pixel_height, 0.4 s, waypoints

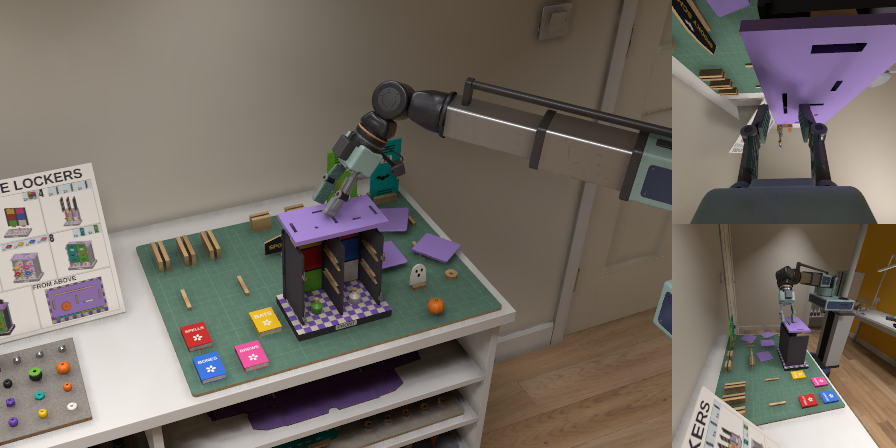R -6 858 1318, -53 82 -23, 39 0 -92, 38. Base. Camera 1095, 1 57 82, 100 -1 0

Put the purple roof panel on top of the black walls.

R326204233500500500490
